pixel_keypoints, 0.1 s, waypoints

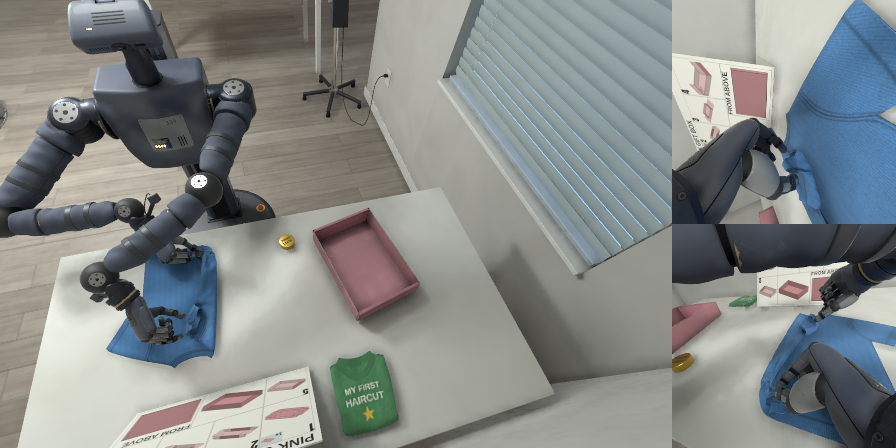R -427 92 947, 66 28 69, 24 80 -55, 0, tips 14 37 124, 17 49 125, 6 45 63, -10 43 56, -22 42 51. L -419 272 812, 65 25 72, -13 -90 43, 21, tips 15 -22 125, 15 -72 125, 7 -43 74, -10 -40 66, -21 -39 59. Base. Camera 1677, 5 -53 -85

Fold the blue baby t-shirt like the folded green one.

R321529500t507539479i509463475m500499501r500500500l501499501 L290648489341636495340664490t500500500i500500500m500500500r500500500l500500500 B500500500
